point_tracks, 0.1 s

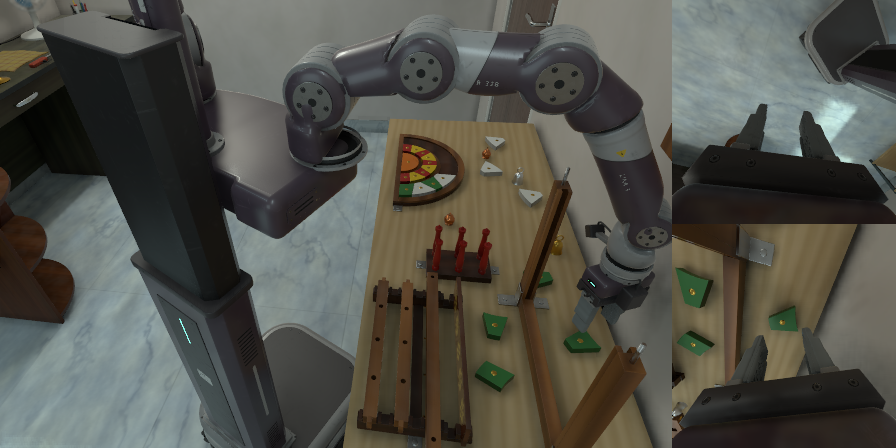R 461 167 790, 4 76 64, 97 -20 17, 50. L -404 -223 1207, 4 76 65, 5 64 -76, 47. Base. Camera 745, -4 -76 -65
0: (619.7, 270.3, 0.713)
1: (577.4, 321.9, 0.784)
2: (611.4, 312.7, 0.796)
10: (173.5, 99.2, 1.129)
11: (183.3, 147.2, 1.181)
12: (188.3, 134.8, 1.232)
base: (0.000, 0.000, 0.000)

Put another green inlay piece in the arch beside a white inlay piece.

0: (619.4, 270.6, 0.713)
1: (577.1, 322.1, 0.784)
2: (611.2, 313.0, 0.796)
